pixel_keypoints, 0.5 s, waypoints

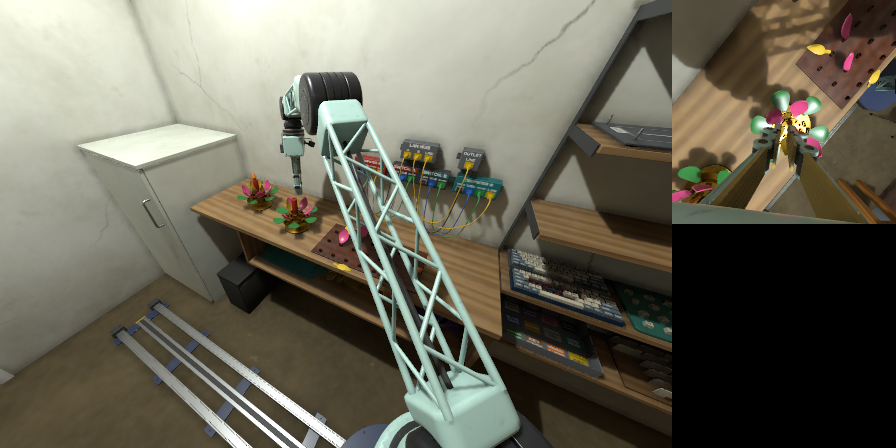R -176 -161 1051, 0 89 47, 7 46 -88, 12. Base. Head -20 37. Camera 682, 0 -80 -60

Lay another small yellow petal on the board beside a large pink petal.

R481423472478456492486462484 B500500500
